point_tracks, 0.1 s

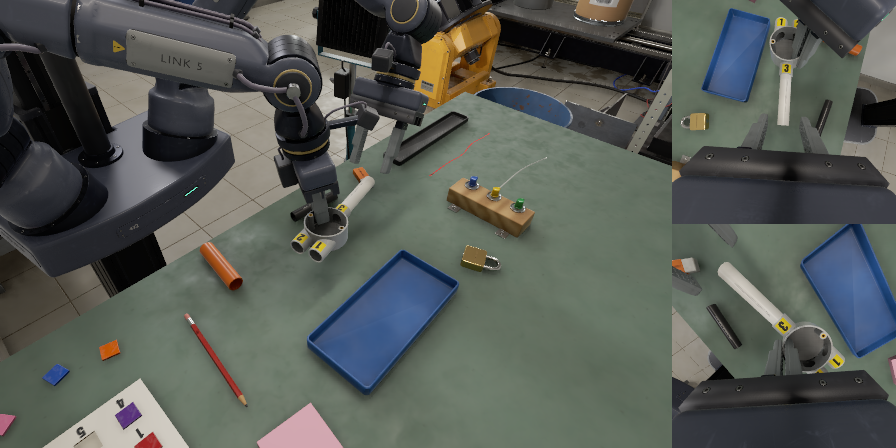R -24 -17 638, 13 70 70, 31 65 -70, 3. L 57 -103 683, -26 92 28, -85 -36 39, 45. Camera 521, 0 -74 -68
0: (305.4, 146.9, 0.553)
1: (317.4, 207.1, 0.646)
2: (321.7, 216.8, 0.630)
10: (392.1, 85.5, 0.650)
11: (352.7, 154.1, 0.696)
12: (388.1, 166.1, 0.670)

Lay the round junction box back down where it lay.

0: (305.3, 146.8, 0.553)
1: (317.7, 207.8, 0.645)
2: (321.4, 216.0, 0.631)
10: (391.8, 86.5, 0.650)
11: (352.5, 155.1, 0.696)
12: (387.9, 167.0, 0.671)
